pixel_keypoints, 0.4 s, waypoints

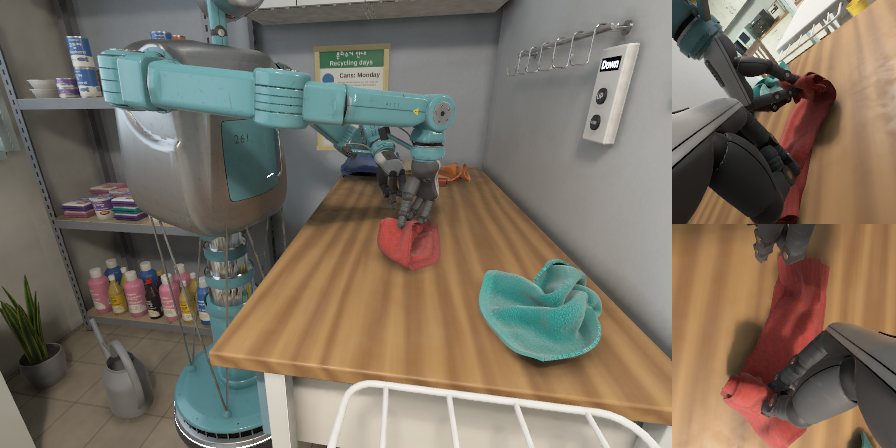R 144 1 709, -43 89 -12, 58 38 72, 2, tips 16 33 125, 21 50 126, 4 51 126. L 142 -48 852, 9 98 16, -35 -12 93, 0, tips 21 -44 80, 18 -48 125, 6 -44 75. Base. Camera 1163, -2 -93 -36

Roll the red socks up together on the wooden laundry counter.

R594425516571500520575503514t504541480i497476487m501487492 L552397500t500500500i500500500m500500500 B500500500
